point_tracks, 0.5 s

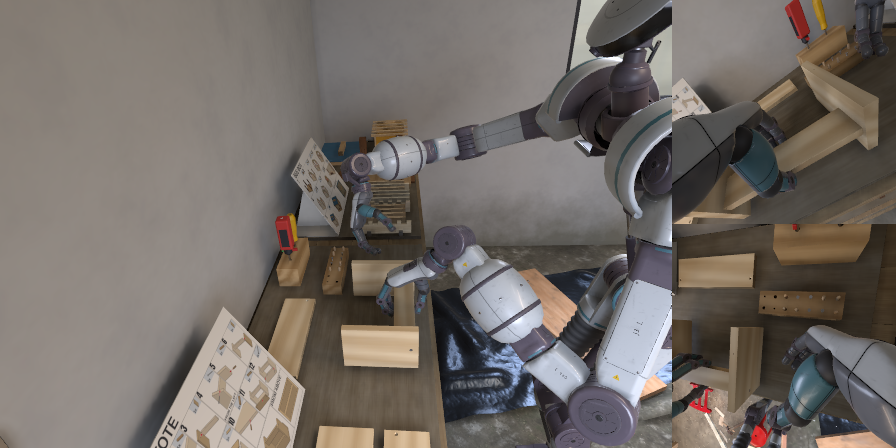R 146 47 1382, 66 65 -37, -46 74 49, 81, tips 21 7 153, 30 108 154, 6 108 154. L 186 226 1182, 6 88 47, 99 1 -14, 48, tips 21 -24 153, 30 -93 155, 5 -93 155. Base. Camera 1704, -9 -87 -49
0: (355.3, 213.5, 1.427)
1: (389.0, 226.3, 1.358)
2: (372.9, 249.1, 1.407)
3: (0.021, 0.007, 0.153)
4: (0.030, 0.108, 0.154)
5: (0.006, 0.108, 0.154)
10: (404.0, 269.7, 1.125)
11: (416.0, 306.7, 1.177)
12: (390.6, 305.8, 1.186)
13: (0.021, -0.024, 0.153)
14: (0.030, -0.093, 0.155)
15: (0.005, -0.093, 0.155)
base: (0.000, 0.000, 0.000)

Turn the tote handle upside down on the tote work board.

0: (355.4, 213.4, 1.426)
1: (389.2, 226.1, 1.357)
2: (373.0, 249.1, 1.407)
5: (0.006, 0.109, 0.154)
10: (404.1, 272.0, 1.129)
11: (412.9, 308.8, 1.182)
12: (393.2, 307.9, 1.189)
13: (0.025, -0.064, 0.140)
14: (0.029, -0.065, 0.147)
15: (0.006, -0.077, 0.150)
